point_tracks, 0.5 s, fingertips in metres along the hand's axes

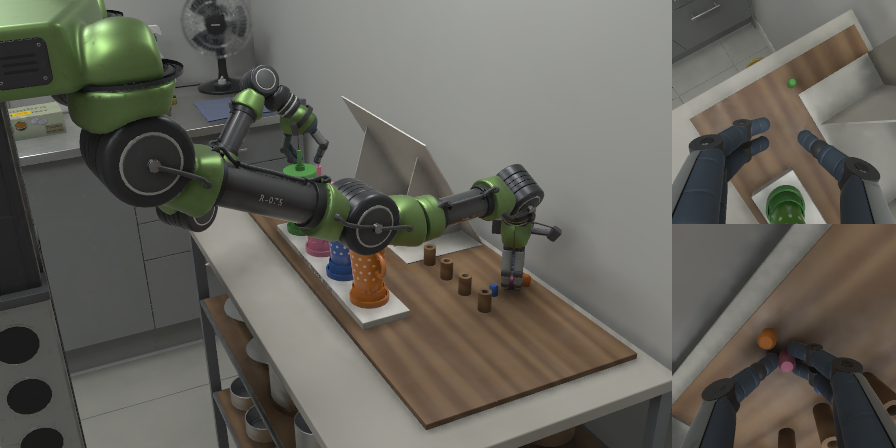R 356 111 1521, 4 90 43, -28 42 -86, 10, tips 0 -14 146, 12 13 147, -12 15 147. L -71 -163 1872, 17 73 67, 97 0 -25, 30, tips 0 24 146, 12 -24 146, -12 -23 146. Base. Camera 1698, -4 -90 -43
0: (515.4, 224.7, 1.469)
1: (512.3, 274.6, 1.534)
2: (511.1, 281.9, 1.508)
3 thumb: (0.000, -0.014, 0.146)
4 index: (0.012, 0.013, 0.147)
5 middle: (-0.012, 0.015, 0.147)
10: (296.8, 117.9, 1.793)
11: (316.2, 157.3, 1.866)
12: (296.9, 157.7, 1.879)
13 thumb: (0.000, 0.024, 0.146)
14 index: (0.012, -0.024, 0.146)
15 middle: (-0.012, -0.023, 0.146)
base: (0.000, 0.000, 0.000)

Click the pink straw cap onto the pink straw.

0: (515.4, 225.4, 1.470)
1: (512.1, 276.5, 1.530)
2: (511.2, 281.4, 1.513)
3 thumb: (0.000, -0.004, 0.142)
4 index: (0.012, 0.005, 0.144)
5 middle: (-0.012, 0.008, 0.144)
10: (297.0, 118.0, 1.793)
11: (316.4, 157.4, 1.867)
12: (297.1, 157.8, 1.879)
13 thumb: (0.000, 0.024, 0.145)
15 middle: (-0.012, -0.024, 0.146)
